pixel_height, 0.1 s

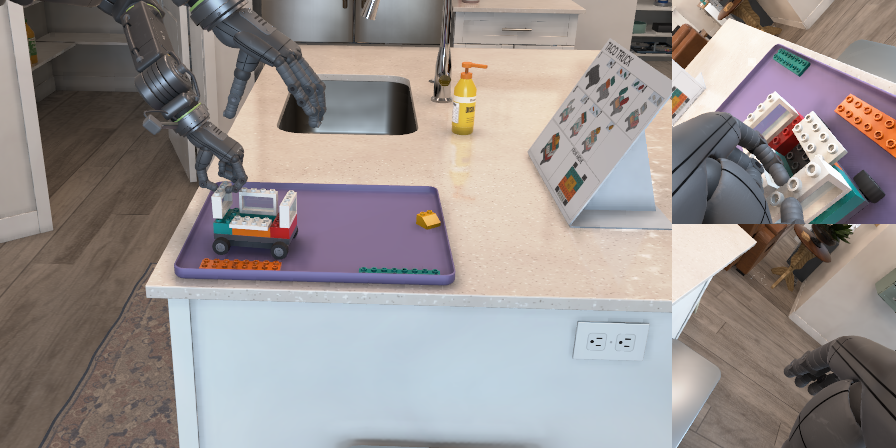R -68 250 893, 0 100 0, 99 0 -15, 81, tips 13 -10 103, 18 89 104, 3 90 105, -11 90 102, -24 88 86. L -181 492 1267, -1 100 1, -99 -1 16, 5, tips 15 -26 90, 16 -50 92, 5 -38 52, -8 -35 47, -18 -35 43. Base. Camera 588, 0 40 92, 100 -1 0

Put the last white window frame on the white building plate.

R272111339 L223193094497499503495t501493497i501507497m500500500r500501501l500500500 B500500500
